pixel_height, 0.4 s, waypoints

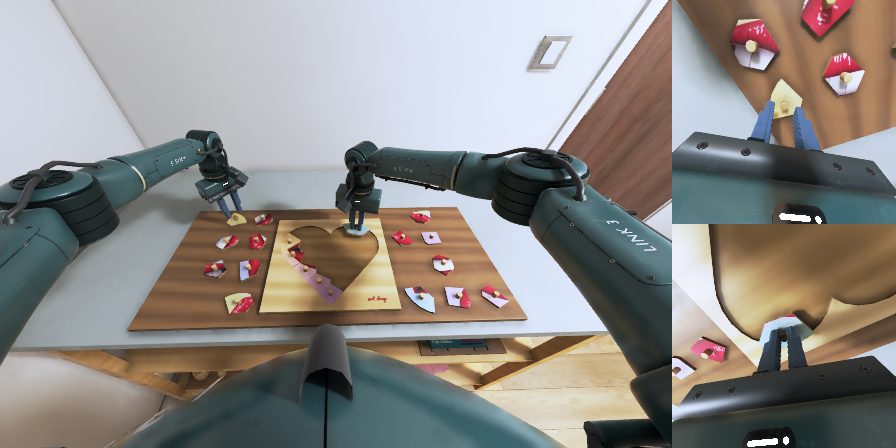R 58 450 456, 0 100 0, -97 0 26, 11. L -311 445 512, 0 100 0, -61 0 -79, 27. Base. Camera 500, 0 70 71, 100 0 0

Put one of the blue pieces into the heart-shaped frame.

R355226040500500500489 L234215035500500500500 B500500500
